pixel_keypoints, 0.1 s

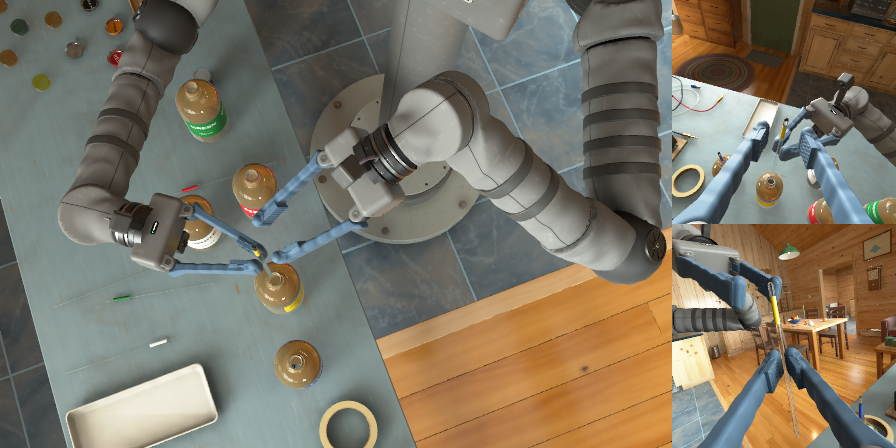R -109 46 934, 95 25 -18, -29 93 -23, 3. L -72 14 850, -76 53 39, -48 -85 22, 36. Camera 1238, -1 -24 -97

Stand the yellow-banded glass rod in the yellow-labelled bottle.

R338516500421538500416562500 L498450512415500510435557510
